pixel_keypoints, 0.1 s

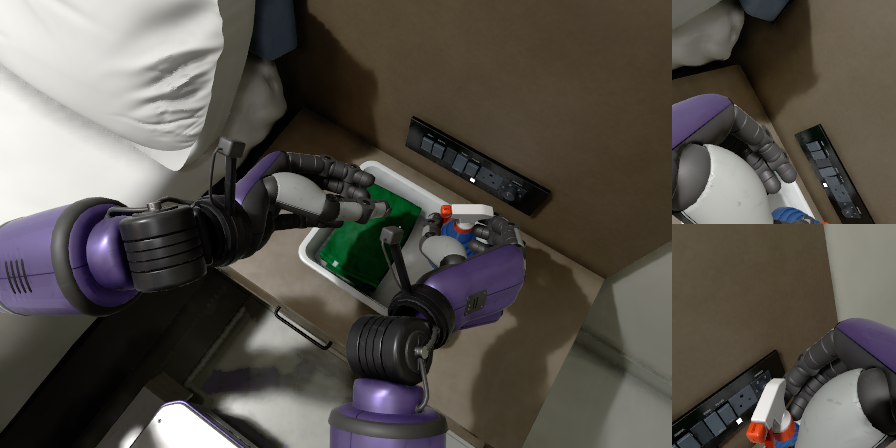R 222 -2 890, 1 -46 89, 100 2 0, 53, tips 26 38 218, 36 117 218, 6 116 219, -21 112 213, -48 116 191. L 48 -45 799, 93 9 35, 27 50 -82, 53, tips 26 -42 218, 36 -121 220, 7 -121 219, -21 -123 213, -49 -125 191. Camera 1014, 0 -38 -92

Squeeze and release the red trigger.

R642551500601497500649498500t500496499i501514501m501511499r500514500l500517500 L456443500538473497522440502t500500500m500501500l500500500
